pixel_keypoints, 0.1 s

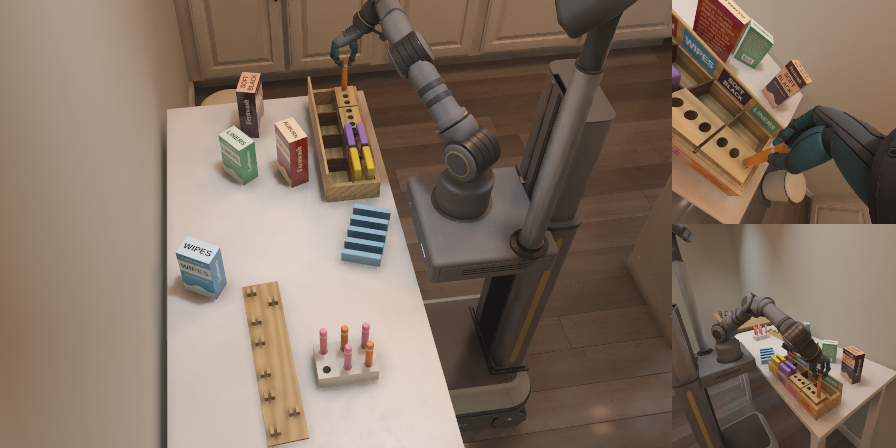R 23 -450 1967, 0 64 77, -99 11 -9, 9, tips 13 26 104, 18 48 105, 3 48 105. Base. Camera 1373, 1 -65 -76

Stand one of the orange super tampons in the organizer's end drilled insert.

R508208503511262502504263503t501511497i500494497m500495498 B500500500
